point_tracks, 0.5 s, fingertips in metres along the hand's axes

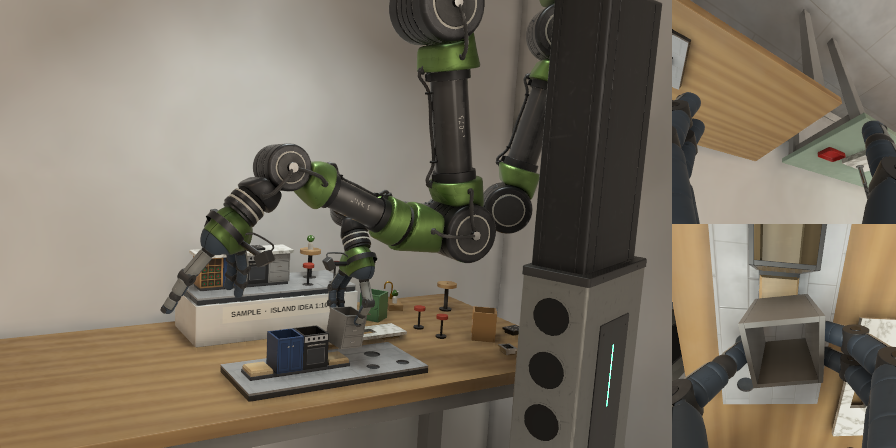R 27 196 1580, -17 97 18, -60 -25 76, 52, tips 0 -34 145, 12 35 147, -12 35 146. L -207 111 1140, -38 85 37, -54 12 -83, 126, tips 0 75 145, 12 -74 147, -12 -74 147. Base. Camera 580, 4 -99 -17
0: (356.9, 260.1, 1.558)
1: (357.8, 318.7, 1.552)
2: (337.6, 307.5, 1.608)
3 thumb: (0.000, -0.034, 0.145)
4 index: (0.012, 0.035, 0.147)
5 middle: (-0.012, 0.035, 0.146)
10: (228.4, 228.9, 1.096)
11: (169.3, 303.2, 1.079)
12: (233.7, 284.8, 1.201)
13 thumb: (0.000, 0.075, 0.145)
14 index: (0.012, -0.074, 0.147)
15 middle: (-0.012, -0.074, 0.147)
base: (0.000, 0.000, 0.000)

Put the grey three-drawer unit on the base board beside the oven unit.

0: (339.4, 265.0, 1.548)
1: (343.4, 323.0, 1.544)
2: (331.0, 315.6, 1.593)
3 thumb: (0.000, -0.013, 0.139)
4 index: (0.012, 0.016, 0.143)
5 middle: (-0.012, 0.016, 0.142)
10: (228.2, 229.0, 1.096)
11: (169.2, 303.4, 1.079)
12: (233.6, 284.9, 1.201)
